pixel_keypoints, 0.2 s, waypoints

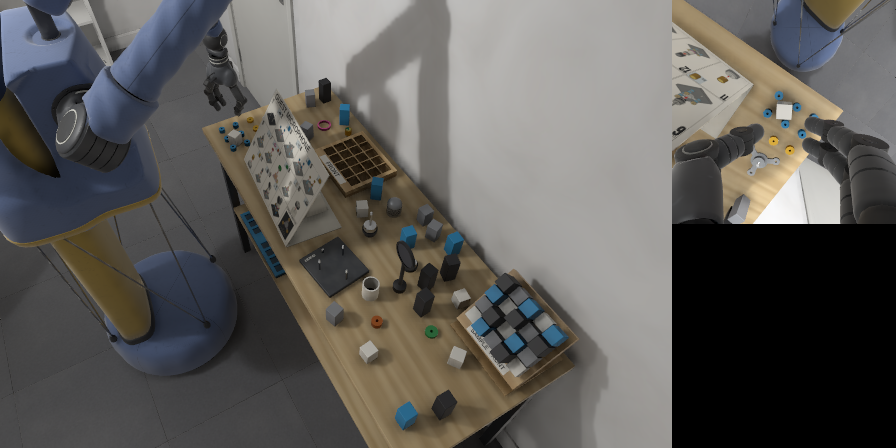R -369 -402 1728, -1 61 79, -86 -41 31, 51, tips 0 -38 176, 15 36 178, -15 36 178. Base. Camera 1296, 0 -61 -79

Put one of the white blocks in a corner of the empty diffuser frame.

R389298522404346520385334522t500500500i500500500m500500500 B500500500
